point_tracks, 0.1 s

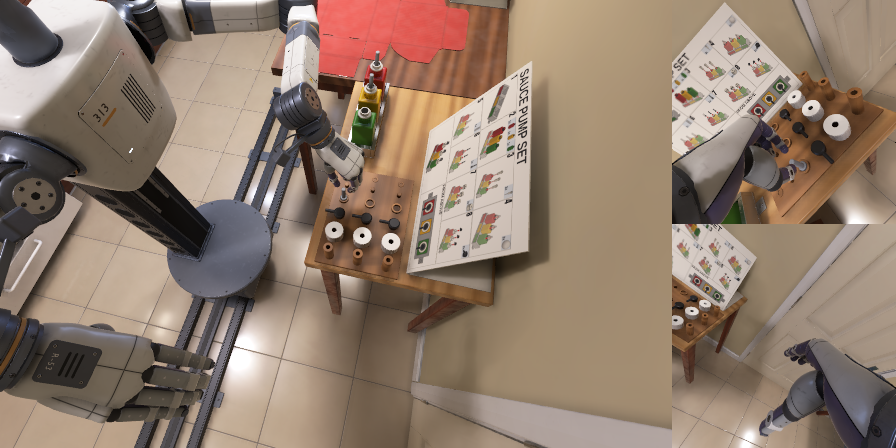R -215 162 409, 3 40 92, 97 20 -12, 96, tips 15 -12 123, 21 106 124, 4 106 125, -13 107 122, -28 104 102. L 18 -90 798, 3 40 92, -88 -42 22, 9, tips 15 -30 124, 15 -64 126, 7 -44 74, -10 -40 66, -21 -39 60. Base. Camera 1626, -3 -40 -92
0: (88.4, 352.4, 0.299)
1: (115.4, 345.1, 0.416)
2: (202.2, 368.8, 0.402)
3: (0.015, -0.012, 0.123)
4: (0.021, 0.106, 0.124)
5: (0.004, 0.106, 0.125)
6: (-0.013, 0.107, 0.122)
7: (-0.028, 0.104, 0.102)
10: (342.0, 155.3, 0.688)
11: (337.2, 182.5, 0.801)
12: (348.2, 187.4, 0.794)
13: (0.015, -0.030, 0.124)
14: (0.015, -0.064, 0.126)
15: (0.007, -0.044, 0.074)
16: (-0.010, -0.040, 0.066)
17: (-0.021, -0.039, 0.060)
base: (0.000, 0.000, 0.000)

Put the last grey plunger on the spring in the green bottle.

0: (88.2, 352.5, 0.299)
1: (115.2, 345.2, 0.416)
2: (202.1, 368.9, 0.402)
10: (342.1, 155.9, 0.692)
11: (337.4, 182.9, 0.805)
12: (348.2, 187.7, 0.799)
14: (0.015, -0.065, 0.125)
15: (0.007, -0.044, 0.075)
16: (-0.010, -0.040, 0.065)
